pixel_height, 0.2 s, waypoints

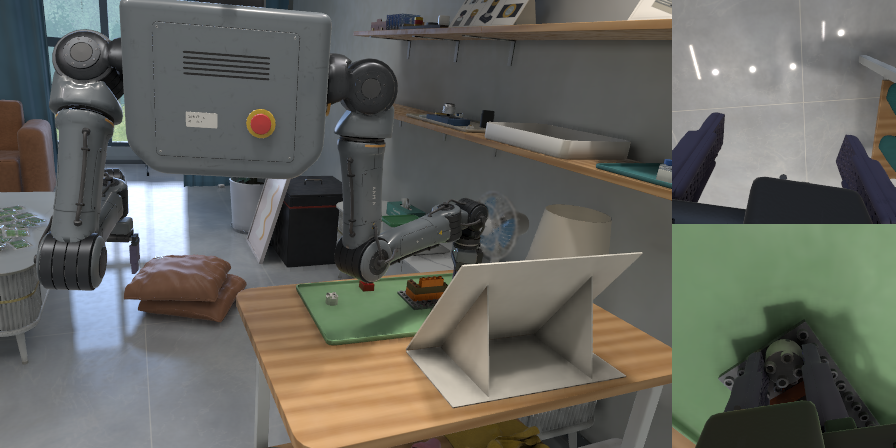R 365 557 1223, 1 100 0, -10 0 -100, 31. L -506 525 1146, 0 100 0, 99 0 10, 94. Base. Camera 591, 2 31 95, 100 -8 0

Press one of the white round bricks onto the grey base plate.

R457289032500500500515 L111266065 B500500500
